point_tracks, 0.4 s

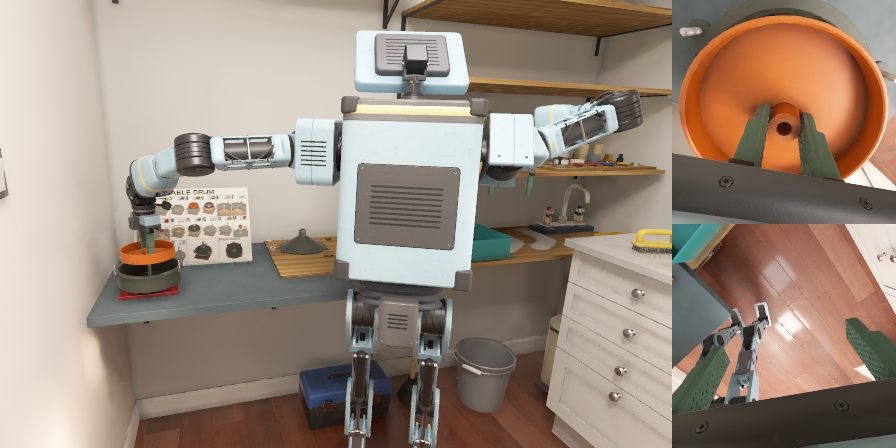R 594 -108 1434, -3 97 25, 99 7 -16, 110. L -597 84 1327, -2 97 25, 75 18 -64, 27. Base. Camera 1359, 3 -97 -25
0: (512.7, 156.4, 1.403)
1: (488.3, 190.6, 1.444)
2: (528.1, 192.7, 1.423)
10: (143.6, 212.7, 1.298)
11: (150.5, 251.2, 1.312)
12: (143.7, 247.9, 1.342)
base: (0.000, 0.000, 0.000)

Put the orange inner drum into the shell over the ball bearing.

0: (512.8, 156.3, 1.403)
1: (488.4, 190.5, 1.444)
2: (528.2, 192.6, 1.423)
10: (143.9, 214.2, 1.299)
11: (149.8, 252.2, 1.317)
12: (144.9, 249.8, 1.339)
